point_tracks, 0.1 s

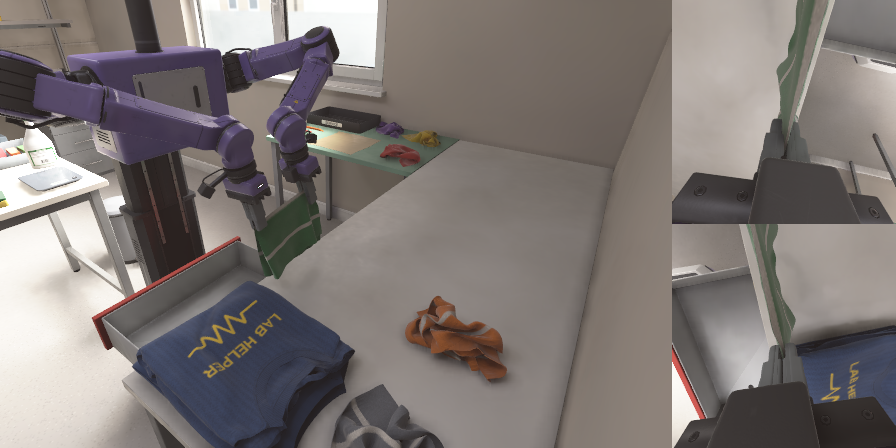R -181 -2 875, 16 82 55, 80 21 -56, 5. L -71 -71 1011, 22 76 61, -80 -22 56, 7. Base. Camera 1416, 0 -86 -50
0: (242.4, 176.4, 0.809)
1: (254.0, 221.0, 0.882)
2: (261.5, 223.3, 0.868)
10: (296.1, 158.1, 0.938)
11: (304.9, 195.8, 1.018)
12: (312.5, 197.6, 1.003)
base: (0.000, 0.000, 0.000)

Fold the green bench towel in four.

0: (261.0, 175.0, 0.804)
1: (271.1, 219.8, 0.877)
2: (279.5, 222.2, 0.862)
10: (312.8, 156.7, 0.933)
11: (321.5, 194.8, 1.012)
12: (327.3, 196.2, 1.001)
